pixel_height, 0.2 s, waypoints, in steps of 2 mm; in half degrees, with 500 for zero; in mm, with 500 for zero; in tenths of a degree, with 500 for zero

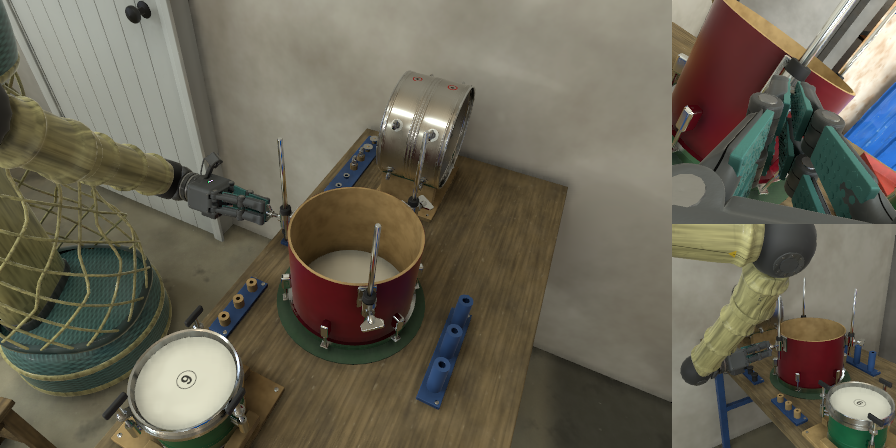R -144 620 665, 92 0 -40, -38 -31 -87, 5. Base. Camera 1556, 1 70 71, 100 -2 0

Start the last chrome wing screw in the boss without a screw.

R258209468540500482495 B500500500
